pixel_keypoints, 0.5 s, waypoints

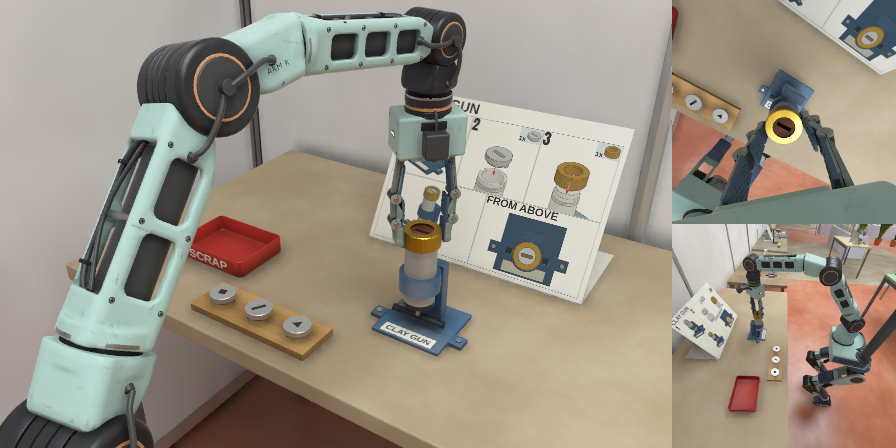R 127 6 1002, 2 88 47, 98 -10 15, 57. Base. Camera 672, -2 -88 -48

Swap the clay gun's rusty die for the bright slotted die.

R588392499580521476589489522 B500500500
